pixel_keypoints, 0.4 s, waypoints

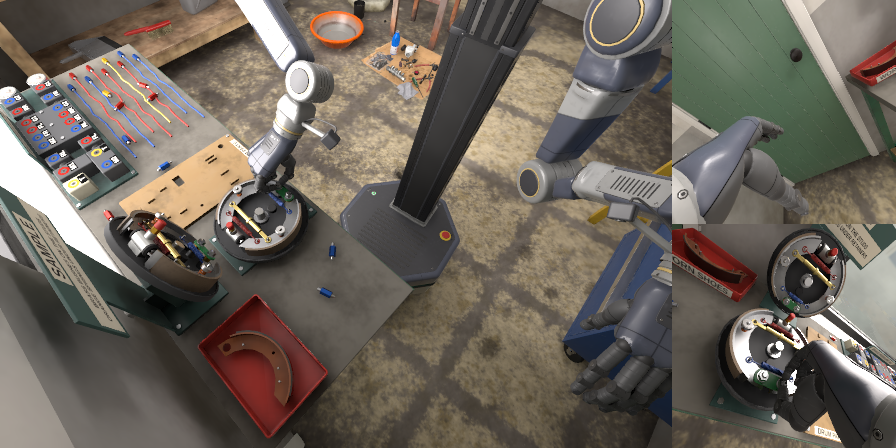R -131 -82 701, -2 48 88, -80 52 -30, 2, tips 16 33 107, 18 57 108, 6 44 67, -10 40 59, -21 40 54. L 358 186 450, -19 66 72, 55 -53 64, 96, tips 15 12 123, 21 -106 124, 4 -106 125, -13 -107 122, -28 -104 102. Base. Camera 640, 2 -48 -88

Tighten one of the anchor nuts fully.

R432389501445443497438444505t502511494i503487492m500500496r500501498l500501498 L827636499 B500500500
